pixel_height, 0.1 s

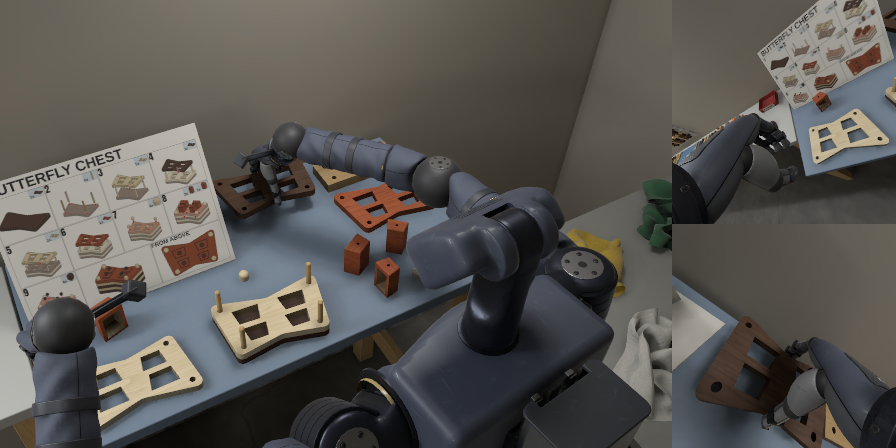R -147 1090 1218, 0 100 0, -48 0 88, 92, tips 14 -8 124, 23 98 125, 7 100 125, -10 41 57, -22 42 52. L -376 895 613, 0 100 0, 66 0 -75, 31, tips 15 -24 124, 21 -70 125, 4 -70 125, -12 -71 122, -27 -72 109. Base. Camera 1147, 1 71 71, 100 -1 0

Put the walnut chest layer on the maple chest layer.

R272175100500501500485t501528503i499484502m500486500r499501499l500501499 L075359252500500500501t500500500m500500500r500500500l500500500 B500500500
